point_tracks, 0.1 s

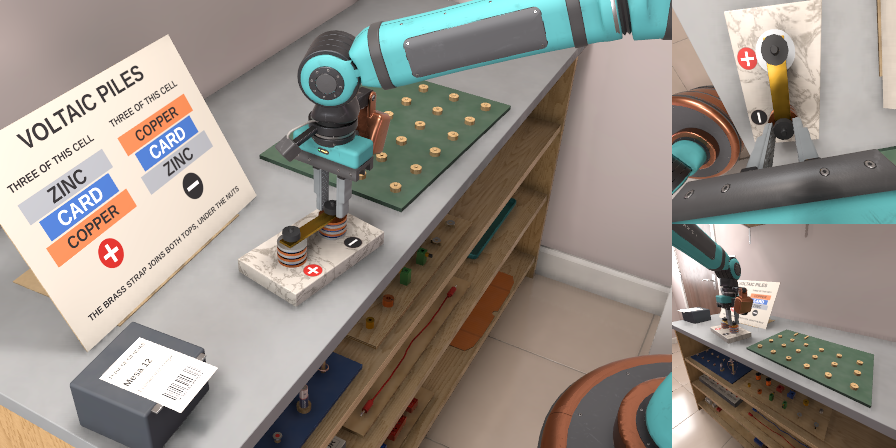R -5 -29 1220, -1 81 59, -83 -34 45, 25. Camera 775, 1 -81 -59
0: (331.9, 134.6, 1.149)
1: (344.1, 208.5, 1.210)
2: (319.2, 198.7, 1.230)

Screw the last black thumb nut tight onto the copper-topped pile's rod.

0: (332.2, 134.0, 1.149)
1: (336.4, 205.8, 1.214)
2: (326.7, 200.7, 1.225)
